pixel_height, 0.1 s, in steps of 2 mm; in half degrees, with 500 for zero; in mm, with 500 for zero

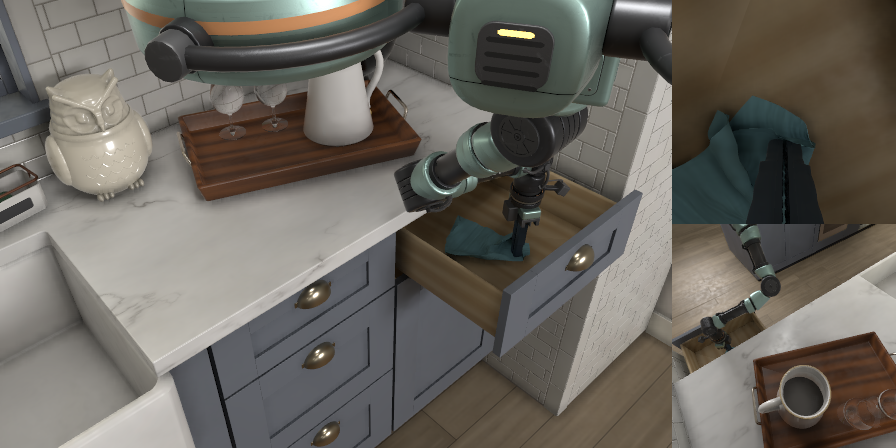R 364 956 1072, 0 100 0, 15 0 -99, 2. Camera 1695, -3 63 78, 100 4 0

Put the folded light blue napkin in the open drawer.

R518253369500514500504
